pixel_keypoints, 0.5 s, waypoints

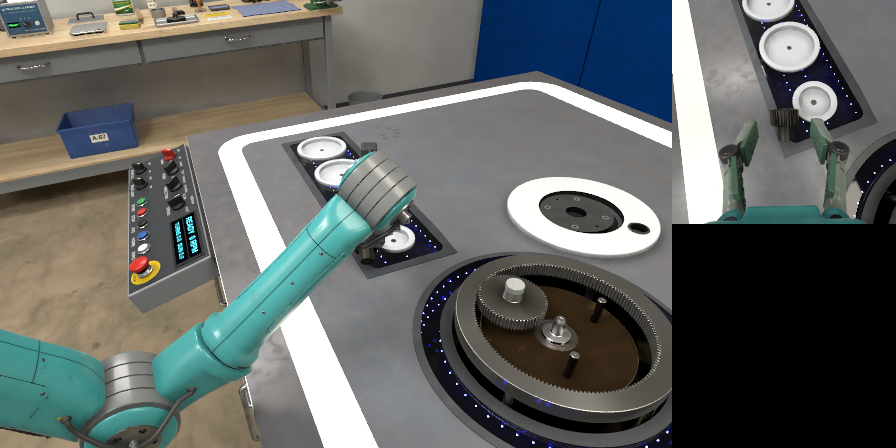R 52 8 771, 1 20 98, 100 -6 0, 62. Camera 538, -5 -81 -58

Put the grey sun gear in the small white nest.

R534520572506537561552532563
